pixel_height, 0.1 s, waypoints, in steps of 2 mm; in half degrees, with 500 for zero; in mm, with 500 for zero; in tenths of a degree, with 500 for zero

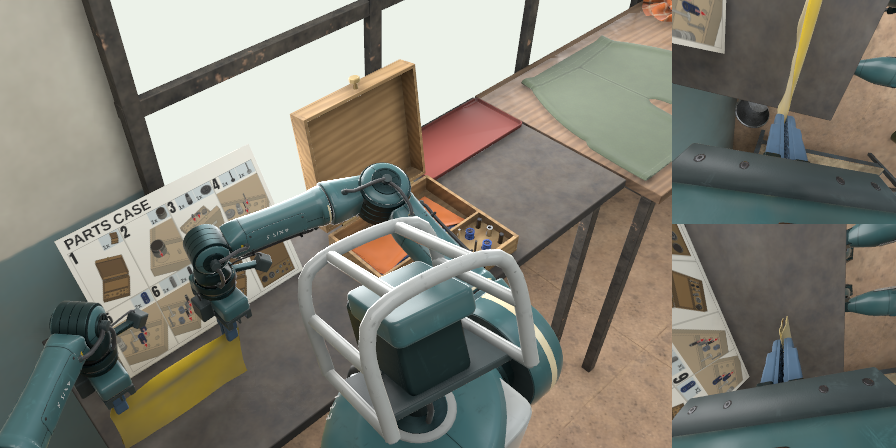R -234 956 731, 1 100 0, 66 0 -75, 3. L -398 953 592, 0 100 0, 65 1 -76, 3. Base. Camera 1907, -3 69 72, 100 5 0

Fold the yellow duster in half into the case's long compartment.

R232319485500499501503 L121391486500500500503 B500500500
